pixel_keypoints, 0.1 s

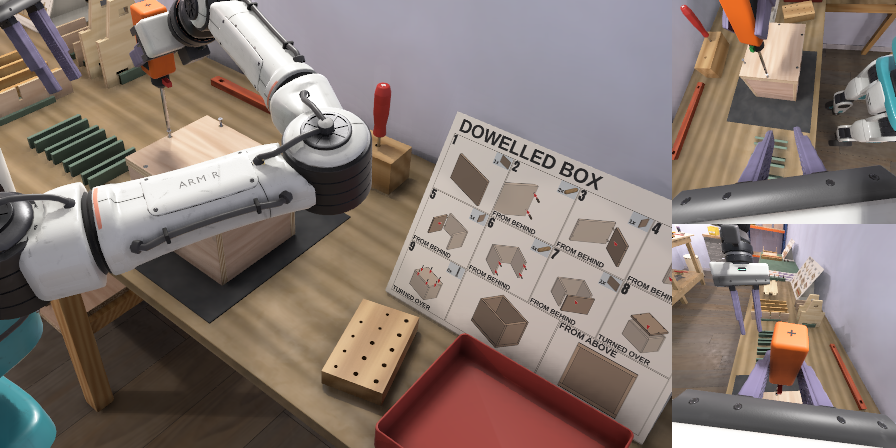R -280 -263 1089, -52 3 85, 77 -41 48, 42. L -449 -238 1166, 39 80 46, -41 60 -69, 37. Base. Camera 812, 1 -76 -65

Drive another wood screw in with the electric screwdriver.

R344229513303266514333252510 L185181502217295502240271502 B500500500
